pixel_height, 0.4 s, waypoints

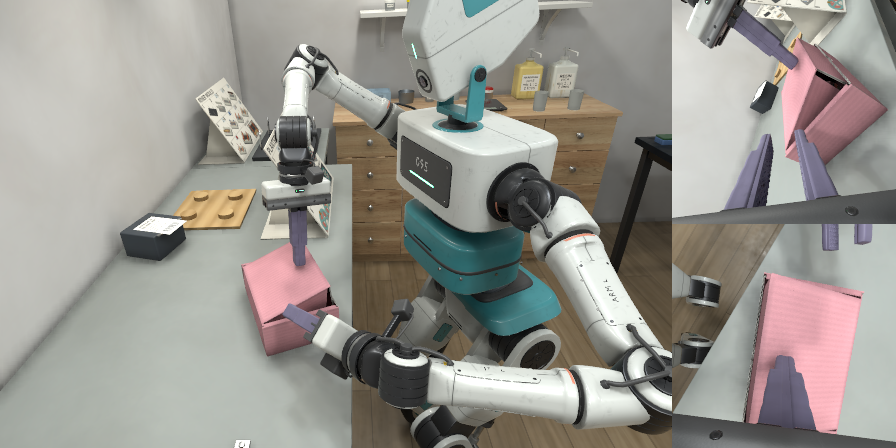R -99 499 771, -3 99 -16, -93 -9 -36, 0. L -88 508 599, -60 24 76, 61 76 24, 28. Base. Camera 625, -2 48 88, 100 4 0

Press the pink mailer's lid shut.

R305269095500500500501 L297311125495491469500 B500500500
